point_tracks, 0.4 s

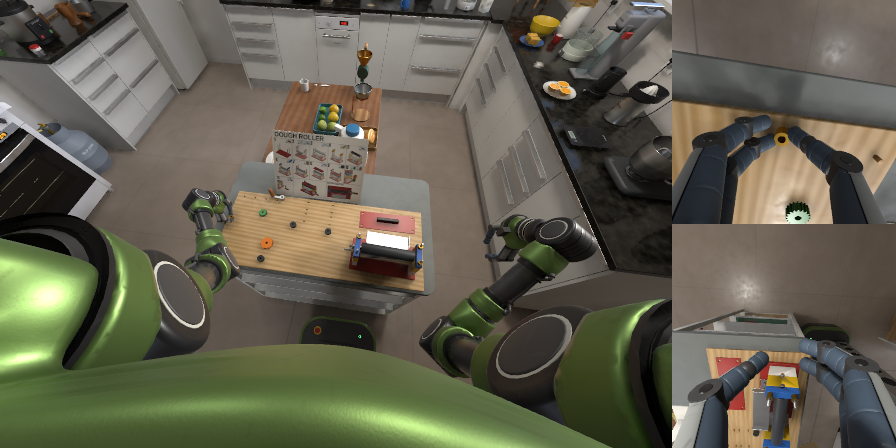R 489 76 708, 0 47 88, 0 88 -47, 32, tips 0 -25 146, 12 24 146, -12 24 147. L -492 -38 1036, 0 46 89, 9 -88 46, 14, tips 0 12 146, 12 -22 147, -12 -15 148. Base. Head 8 62. Camera 1825, 0 -47 -88
0: (516.6, 230.3, 0.602)
1: (486.9, 239.4, 0.721)
2: (492.3, 254.9, 0.696)
3: (0.000, -0.025, 0.146)
4: (0.012, 0.024, 0.146)
5: (-0.012, 0.024, 0.147)
10: (216.4, 200.4, 0.930)
11: (229.8, 211.6, 1.044)
12: (227.6, 217.9, 1.028)
13: (0.000, 0.012, 0.146)
14: (0.012, -0.022, 0.147)
15: (-0.012, -0.015, 0.148)
base: (0.000, 0.000, 0.000)
head: (0.133, 1.081)

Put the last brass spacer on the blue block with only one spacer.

0: (516.6, 230.3, 0.602)
1: (486.9, 239.4, 0.721)
2: (492.3, 255.0, 0.696)
4: (0.012, 0.024, 0.147)
10: (215.9, 198.8, 0.916)
11: (229.1, 211.6, 1.027)
12: (227.7, 215.4, 1.017)
13: (0.000, 0.006, 0.144)
15: (-0.012, -0.007, 0.145)
